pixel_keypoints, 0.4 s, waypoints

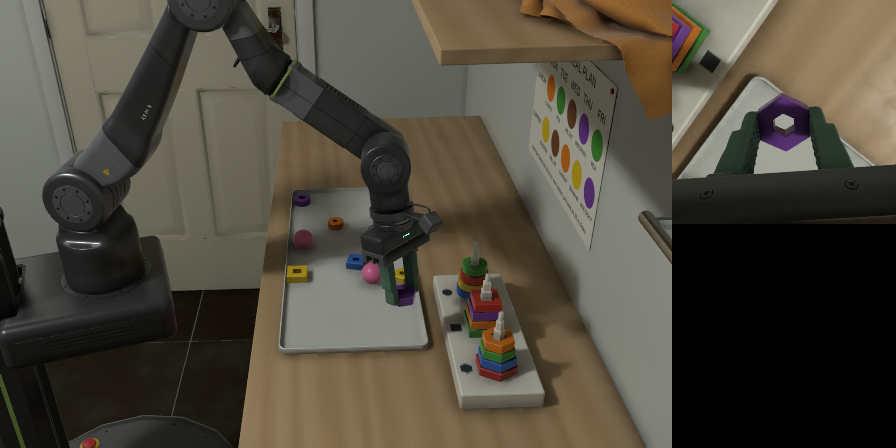R 108 110 1190, 14 91 39, -72 36 -60, 39. Base. Camera 1619, -3 -87 -50

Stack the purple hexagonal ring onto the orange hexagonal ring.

R650495411663589419652612418
